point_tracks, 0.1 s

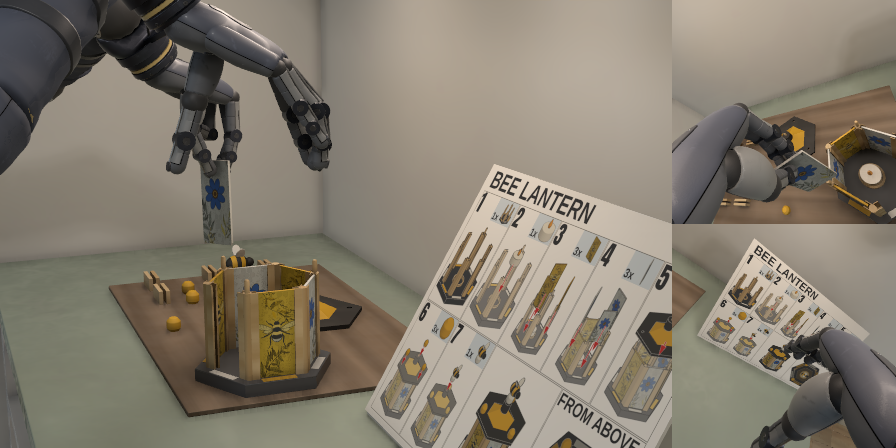R -78 -58 966, 1 98 22, 97 -7 25, 96, tips 15 -12 123, 21 106 124, 4 106 125, -13 107 122, -28 104 102. L -142 -70 1327, 10 98 19, -73 20 -65, 0, tips 15 -38 123, 23 -53 125, 7 -52 125, -10 -43 56, -22 -42 51. Camera 470, -1 -98 -22
0: (240.7, 14.4, 0.940)
1: (177.3, 159.1, 0.952)
2: (310.0, 152.4, 0.981)
3: (0.015, -0.012, 0.123)
4: (0.021, 0.106, 0.124)
5: (0.004, 0.106, 0.125)
6: (-0.013, 0.107, 0.122)
7: (-0.028, 0.104, 0.102)
10: (202.0, 62.3, 1.304)
11: (208.0, 165.4, 1.320)
12: (221.6, 162.5, 1.333)
13: (0.015, -0.038, 0.123)
14: (0.023, -0.053, 0.125)
15: (0.007, -0.052, 0.125)
16: (-0.010, -0.043, 0.056)
17: (-0.022, -0.042, 0.051)

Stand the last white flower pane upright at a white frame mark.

0: (240.7, 14.3, 0.940)
1: (177.2, 159.1, 0.952)
2: (309.9, 152.3, 0.981)
10: (202.1, 55.4, 1.251)
11: (209.6, 162.9, 1.267)
12: (223.0, 159.8, 1.281)
13: (0.016, -0.047, 0.120)
14: (0.022, -0.049, 0.124)
15: (0.006, -0.047, 0.122)
17: (-0.021, -0.041, 0.051)
